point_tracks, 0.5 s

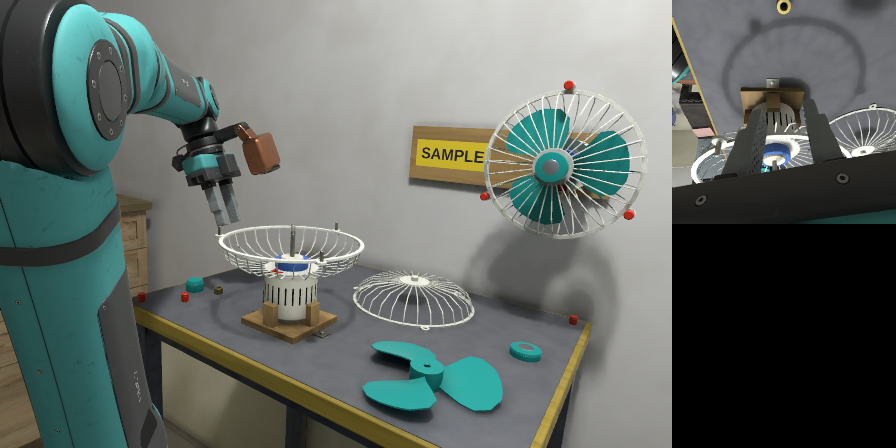R -205 -12 860, 29 96 7, 33 -17 93, 34. Camera 1185, 6 -98 -20
0: (207.9, 156.1, 0.852)
1: (219.2, 219.2, 0.835)
2: (234.7, 214.8, 0.885)

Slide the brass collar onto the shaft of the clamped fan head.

0: (178.5, 188.2, 0.859)
1: (205.6, 246.9, 0.859)
2: (211.2, 240.1, 0.911)
